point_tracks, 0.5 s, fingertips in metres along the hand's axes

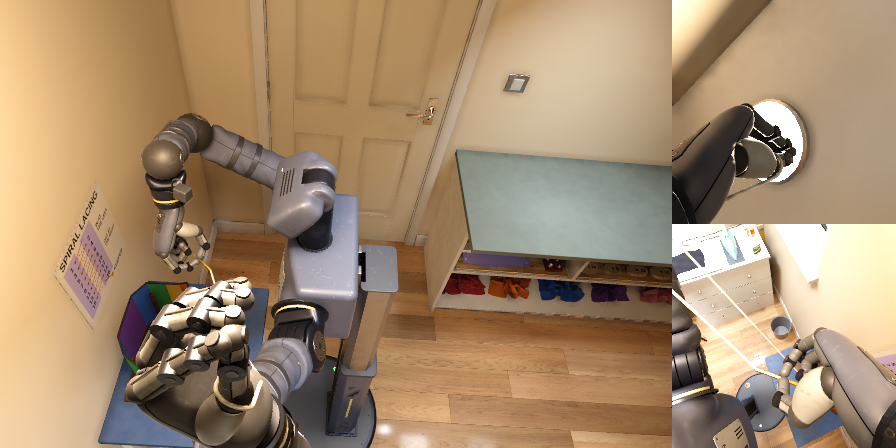R -274 76 993, 52 57 64, -66 74 -12, 0, tips 18 37 106, 20 52 108, 7 44 68, -10 41 60, -21 40 54. L -61 65 269, 45 -58 -68, 87 45 19, 0, tips 14 -45 124, 22 -50 125, 4 -49 126, -13 -47 121, -28 -49 110. Base. Camera 1600, 7 -61 -79
0: (154.7, 227.4, 0.917)
1: (202.9, 257.1, 0.995)
2: (196.1, 264.5, 0.992)
3 thumb: (0.018, 0.037, 0.106)
4 index: (0.020, 0.052, 0.108)
5 middle: (0.007, 0.044, 0.068)
6 ring: (-0.010, 0.041, 0.060)
7 little: (-0.021, 0.040, 0.054)
10: (173.6, 412.0, 0.350)
11: (240.2, 348.5, 0.271)
12: (206.7, 333.9, 0.267)
13 thumb: (0.014, -0.045, 0.124)
14 index: (0.022, -0.050, 0.125)
15 middle: (0.004, -0.049, 0.126)
16 ring: (-0.013, -0.047, 0.121)
17 little: (-0.028, -0.049, 0.110)
base: (0.000, 0.000, 0.000)

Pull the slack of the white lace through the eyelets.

0: (154.8, 227.3, 0.917)
1: (203.0, 257.1, 0.995)
2: (196.1, 264.5, 0.992)
3 thumb: (0.018, 0.040, 0.105)
4 index: (0.020, 0.049, 0.106)
10: (174.2, 416.3, 0.337)
11: (244.8, 351.2, 0.258)
12: (208.7, 335.4, 0.254)
13 thumb: (0.016, -0.055, 0.120)
14 index: (0.020, -0.043, 0.123)
15 middle: (0.004, -0.046, 0.124)
